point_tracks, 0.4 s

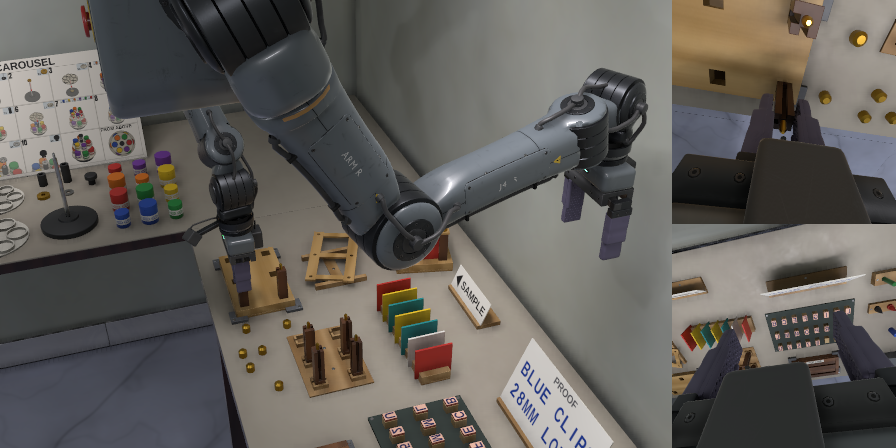R 370 10 1201, 3 84 54, 29 51 -81, 94. L -184 111 1617, 3 84 54, 29 51 -81, 23. Base. Camera 1035, -3 -84 -54
0: (601.4, 157.1, 1.136)
1: (568.9, 210.6, 1.247)
2: (611.2, 251.1, 1.155)
10: (235.5, 228.3, 1.552)
11: (243.3, 285.9, 1.600)
12: (239.0, 273.6, 1.634)
base: (0.000, 0.000, 0.000)

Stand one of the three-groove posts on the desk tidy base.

0: (601.3, 157.0, 1.136)
1: (568.9, 210.5, 1.247)
2: (611.1, 251.0, 1.155)
10: (235.3, 223.3, 1.545)
11: (243.6, 282.7, 1.589)
12: (238.5, 267.6, 1.631)
